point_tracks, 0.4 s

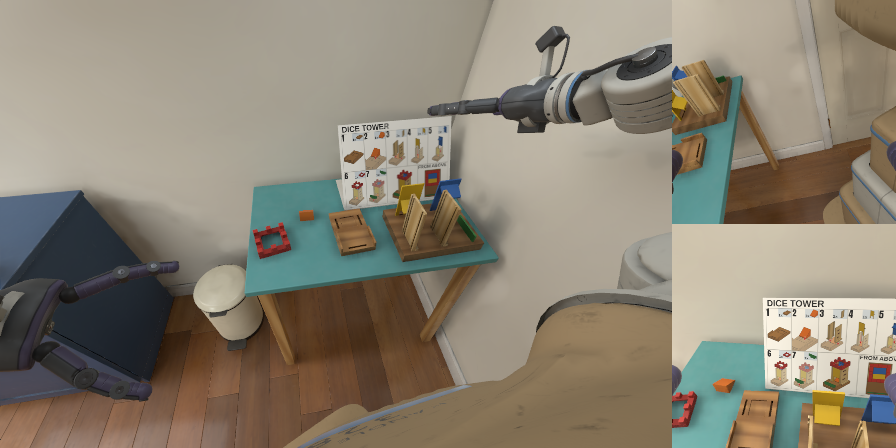R 242 -205 482, -34 -29 89, 94 -13 32, 126, tips 0 -74 146, 0 74 147. L -227 123 333, 89 16 44, 10 85 -52, 126, tips 0 75 146, 0 -74 147. Base. Camera 692, 0 -69 -72
0: (536.7, 101.4, 0.375)
1: (435.7, 109.4, 0.459)
2: (499.0, 109.7, 0.505)
3: (0.000, -0.074, 0.146)
4: (0.000, 0.074, 0.147)
10: (18.1, 321.0, 0.281)
11: (136.2, 390.0, 0.296)
12: (166.4, 266.5, 0.371)
13: (0.000, 0.075, 0.146)
14: (0.000, -0.074, 0.147)
base: (0.000, 0.000, 0.000)

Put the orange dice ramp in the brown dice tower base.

0: (534.4, 101.5, 0.379)
1: (434.8, 109.4, 0.463)
2: (497.6, 109.8, 0.509)
10: (21.5, 317.2, 0.284)
11: (138.1, 385.9, 0.299)
12: (167.8, 264.3, 0.374)
base: (0.060, -0.030, 0.044)
